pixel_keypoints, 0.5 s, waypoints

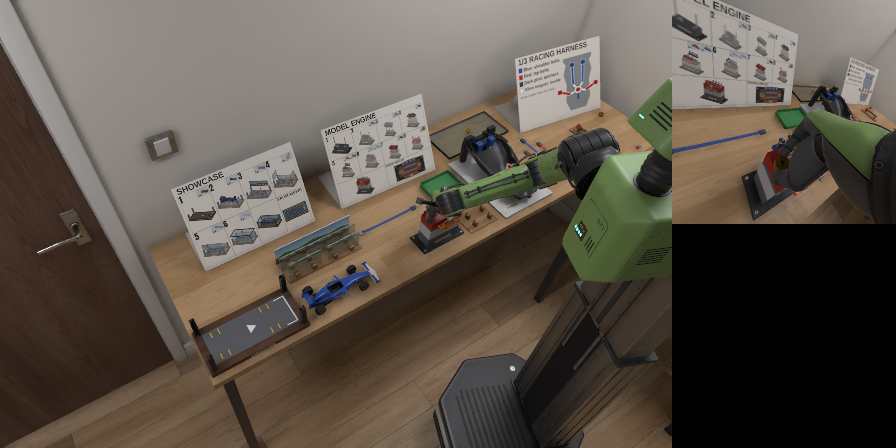R 306 -27 1712, -17 59 79, 28 -74 62, 11, tips 15 29 124, 15 66 126, 6 45 64, -10 42 57. Base. Camera 1447, 0 -64 -77

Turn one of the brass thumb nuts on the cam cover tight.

R603445507595492499589480501t499497500i500503500m500500502r500500502 B500500500
